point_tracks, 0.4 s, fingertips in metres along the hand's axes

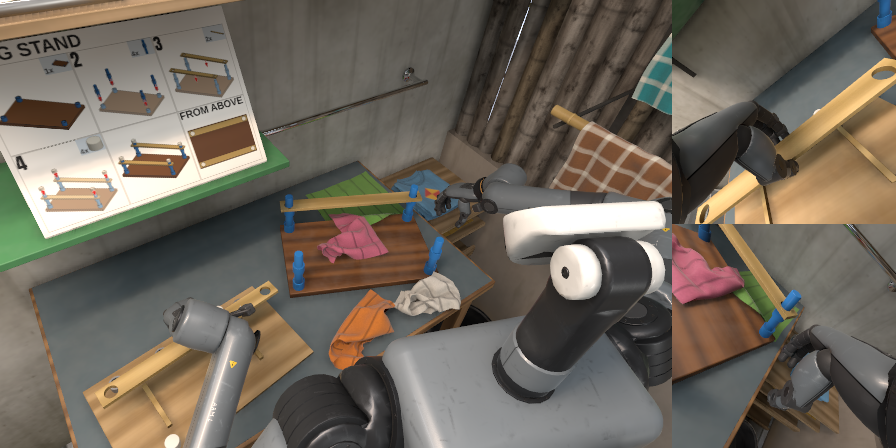R 322 -21 1250, -7 70 71, -63 -59 51, 46, tips 17 16 123, 26 78 124, 6 78 124, -15 78 121. L -284 228 907, -7 69 72, 63 59 -51, 30, tips 18 -23 124, 26 -70 124, 6 -69 124, -14 -68 121. Base. Camera 1730, 7 -70 -71
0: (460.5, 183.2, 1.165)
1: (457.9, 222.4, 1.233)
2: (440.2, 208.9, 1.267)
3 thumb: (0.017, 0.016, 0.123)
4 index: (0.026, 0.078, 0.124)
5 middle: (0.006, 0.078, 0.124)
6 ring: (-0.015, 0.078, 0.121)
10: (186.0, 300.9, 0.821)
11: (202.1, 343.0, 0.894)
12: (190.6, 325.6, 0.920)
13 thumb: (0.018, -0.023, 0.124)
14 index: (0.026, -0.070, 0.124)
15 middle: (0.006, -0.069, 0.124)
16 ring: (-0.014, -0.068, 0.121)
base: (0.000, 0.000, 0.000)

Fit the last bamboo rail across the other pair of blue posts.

0: (460.6, 183.2, 1.165)
1: (457.9, 222.4, 1.233)
2: (440.3, 208.9, 1.267)
5 middle: (0.006, 0.079, 0.124)
6 ring: (-0.016, 0.079, 0.121)
10: (187.9, 279.7, 0.793)
11: (202.4, 322.6, 0.870)
12: (194.3, 310.0, 0.888)
13 thumb: (0.020, -0.052, 0.114)
14 index: (0.025, -0.053, 0.119)
15 middle: (0.006, -0.060, 0.122)
16 ring: (-0.014, -0.063, 0.120)
